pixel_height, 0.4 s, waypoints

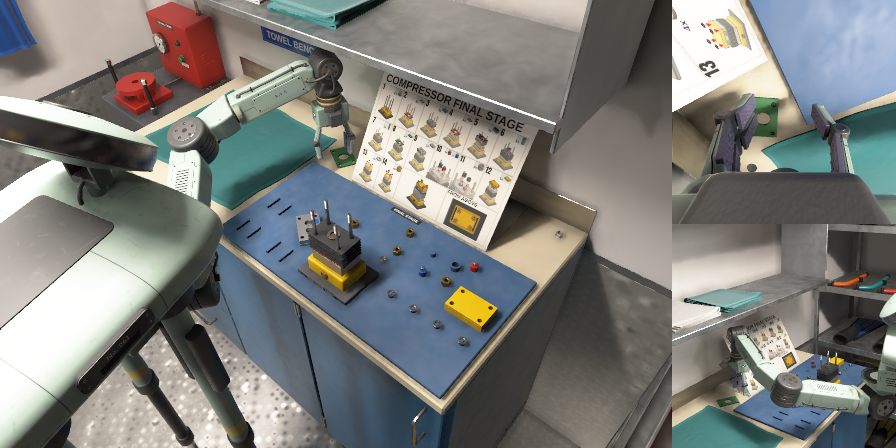R -76 836 1137, -1 100 -1, -94 -1 -34, 71. Base. Camera 912, -6 70 71, 100 9 0

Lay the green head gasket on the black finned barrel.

R341140061501508500501 B500500500
